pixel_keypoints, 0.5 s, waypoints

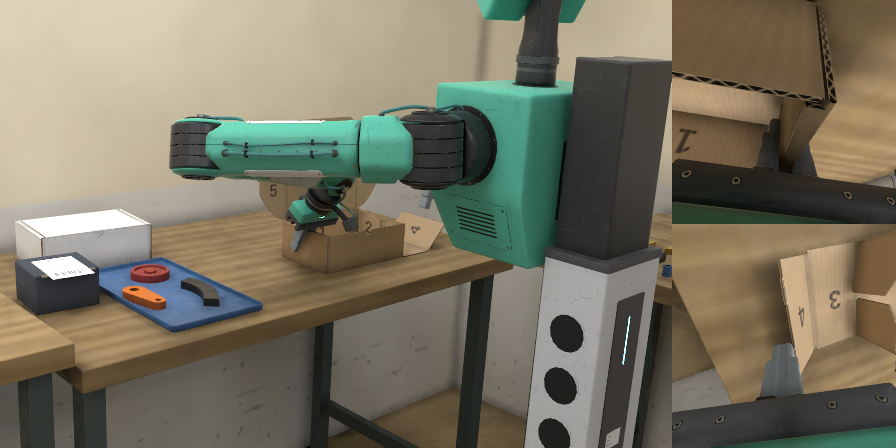R 223 -51 2138, -31 95 3, -69 -21 -69, 0. L -83 46 1896, -37 72 58, -75 13 -65, 9. Base. Camera 571, 5 -97 -25

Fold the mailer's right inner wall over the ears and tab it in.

R611436520596502516590498514 L482471500459532502466530499 B500500500
